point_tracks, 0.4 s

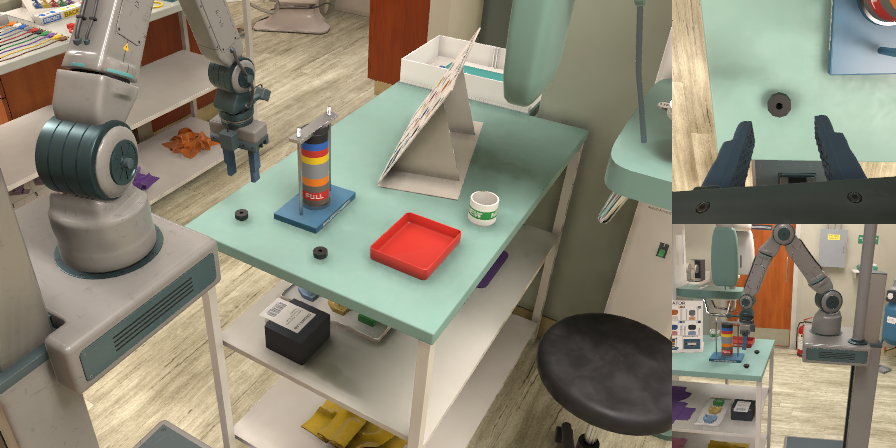R -194 -109 1390, 1 80 60, 89 27 -37, 48. Base. Camera 820, 0 -82 -57
0: (236.4, 120.3, 1.318)
1: (229.0, 167.4, 1.403)
2: (256.0, 175.1, 1.378)
base: (0.000, 0.000, 0.000)

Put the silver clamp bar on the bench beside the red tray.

0: (246.3, 74.8, 1.261)
1: (240.4, 125.4, 1.351)
2: (268.2, 132.7, 1.324)
